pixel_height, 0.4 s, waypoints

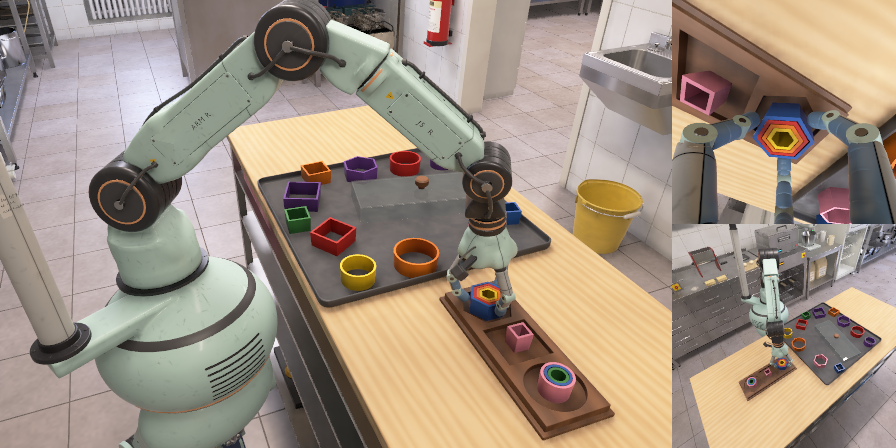R 260 660 744, 14 99 0, -32 5 95, 62, tips 0 -39 146, 33 19 146, -34 19 146. Base. Camera 705, -1 56 83, 100 1 0

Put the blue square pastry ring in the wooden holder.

R488290053500501501506t500497500i503502500m497502500 B500501499
